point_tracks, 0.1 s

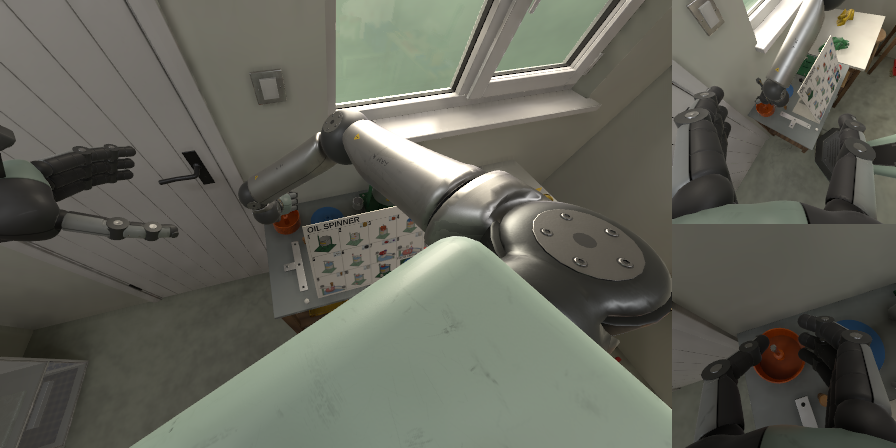R -199 -94 861, -1 -25 97, 100 0 1, 34, tips 0 -27 145, 23 24 146, 0 25 147, -23 24 147. L -291 -43 335, 53 -19 83, 65 71 -25, 126, tips 0 76 145, 23 -74 147, 0 -74 147, -23 -74 147. Base. Camera 843, 0 -55 -84
0: (275.7, 203.7, 0.745)
1: (276.3, 198.6, 0.861)
2: (290.4, 198.7, 0.861)
3: (0.000, -0.027, 0.145)
4: (0.023, 0.024, 0.146)
5: (0.000, 0.025, 0.147)
6: (-0.023, 0.024, 0.147)
10: (-1.6, 203.8, 0.236)
11: (162.8, 229.4, 0.316)
12: (120.6, 162.7, 0.354)
13: (0.000, 0.076, 0.145)
14: (0.023, -0.074, 0.147)
15: (0.000, -0.074, 0.147)
16: (-0.023, -0.074, 0.147)
base: (0.000, 0.000, 0.000)

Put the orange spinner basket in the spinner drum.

0: (270.2, 206.9, 0.748)
1: (271.8, 200.8, 0.864)
2: (285.4, 199.3, 0.862)
3: (0.000, -0.026, 0.145)
4: (0.023, 0.025, 0.146)
6: (-0.023, 0.023, 0.147)
10: (-1.4, 203.8, 0.236)
11: (163.0, 229.6, 0.316)
12: (120.8, 162.8, 0.354)
